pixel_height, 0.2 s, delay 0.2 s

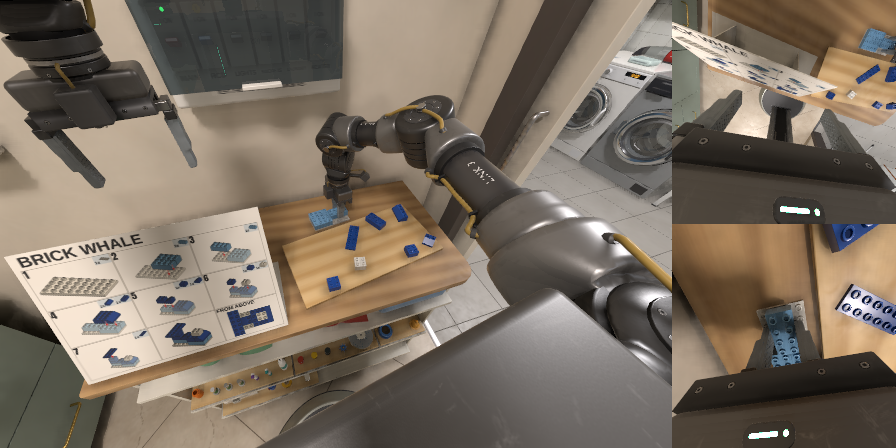R 7 569 581, 0 100 0, 41 0 -91, 30. L -274 195 289, 0 100 0, 91 0 41, 110. Head -24 48. Camera 598, 0 74 67, 100 0 0

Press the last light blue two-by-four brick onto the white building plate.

R337213014500500500489 L145166402500500500500
